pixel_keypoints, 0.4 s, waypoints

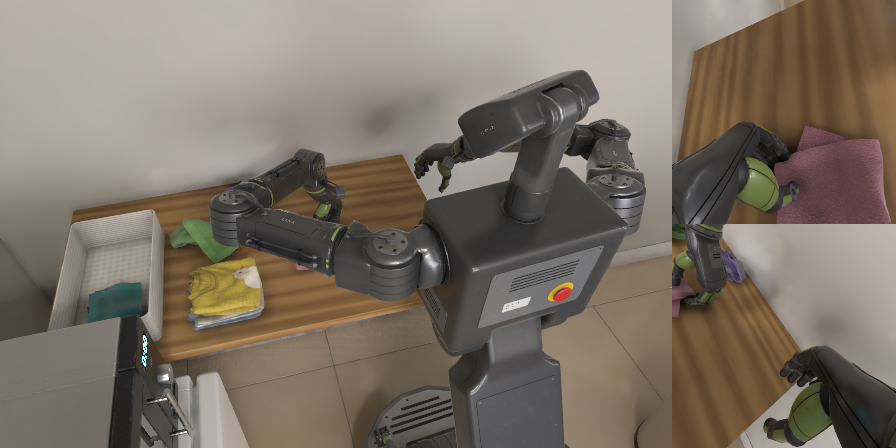R 253 -116 1301, -2 66 75, -68 -56 47, 58, tips 15 11 124, 21 83 125, 4 83 126, -12 84 121, -28 85 109. L -38 15 1317, -28 85 44, -68 15 -72, 26, tips 15 -26 124, 21 -68 125, 4 -66 125, -13 -66 122, -28 -69 109. Base. Camera 1863, -3 -71 -71

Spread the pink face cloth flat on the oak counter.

R601382500605446499581422502t500500500i500500500m500500500r500500500l500501501 L498447501481507505490504498t500495500i500507500m500508500r500508500l500509500 B500500500
